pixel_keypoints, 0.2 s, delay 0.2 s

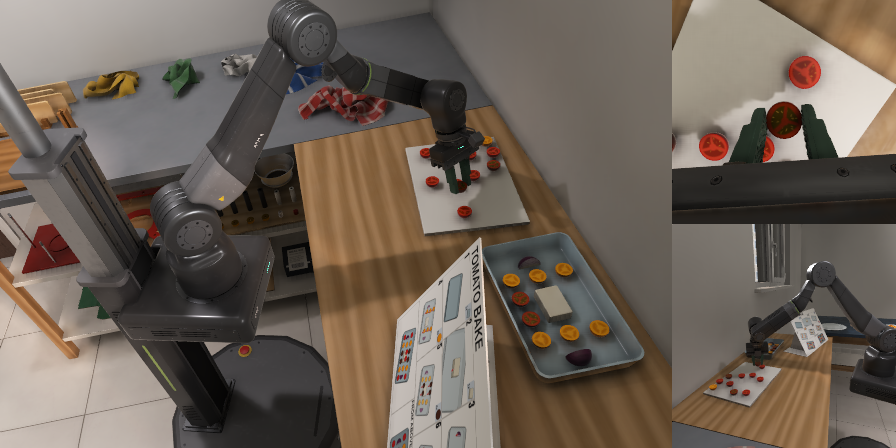R 300 -96 1263, 28 81 52, -79 50 -35, 31. Base. Camera 938, -13 -70 -71

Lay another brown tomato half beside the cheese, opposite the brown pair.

R632386456646446459634460459 B500500500
